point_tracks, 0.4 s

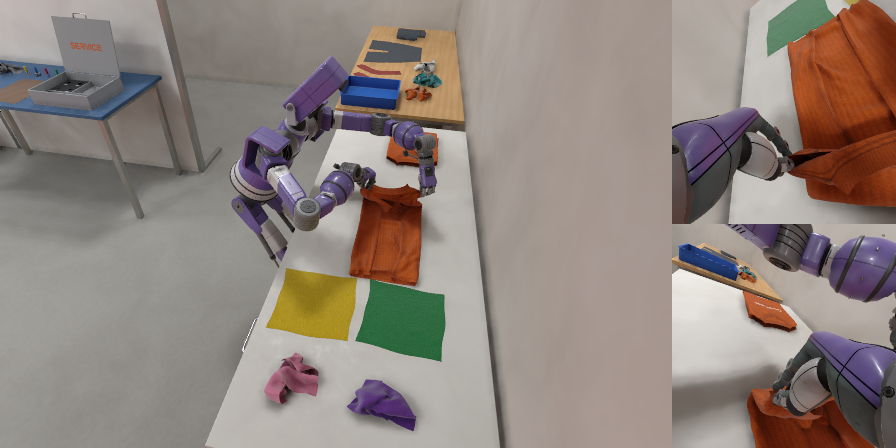R 127 -174 1769, 3 55 84, 72 -60 36, 0, tips 15 35 124, 21 49 125, 3 48 126, -13 47 122. L 383 -139 1736, 3 55 83, -20 -81 55, 0, tips 19 -47 123, 22 -60 125, 2 -47 125, -13 -49 122. Base. Camera 1956, 2 -75 -66
0: (364.0, 166.5, 1.669)
1: (361.7, 185.5, 1.766)
2: (364.8, 183.0, 1.773)
3: (0.015, 0.035, 0.124)
4: (0.021, 0.049, 0.125)
5: (0.003, 0.048, 0.126)
6: (-0.013, 0.047, 0.122)
10: (425.9, 173.6, 1.636)
11: (420.9, 189.7, 1.741)
12: (422.3, 193.2, 1.730)
13: (0.019, -0.047, 0.123)
14: (0.022, -0.060, 0.125)
15: (0.002, -0.047, 0.125)
16: (-0.013, -0.049, 0.122)
base: (0.000, 0.000, 0.000)

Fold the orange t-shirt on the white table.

0: (364.1, 166.5, 1.669)
1: (361.8, 185.6, 1.766)
2: (364.9, 183.1, 1.773)
3: (0.020, 0.070, 0.107)
4: (0.018, 0.027, 0.114)
5: (0.005, 0.036, 0.119)
10: (426.0, 173.6, 1.636)
11: (421.0, 189.7, 1.741)
12: (422.4, 193.3, 1.730)
13: (0.020, -0.079, 0.104)
14: (0.020, -0.041, 0.117)
15: (0.006, -0.036, 0.119)
base: (0.015, -0.061, 0.000)
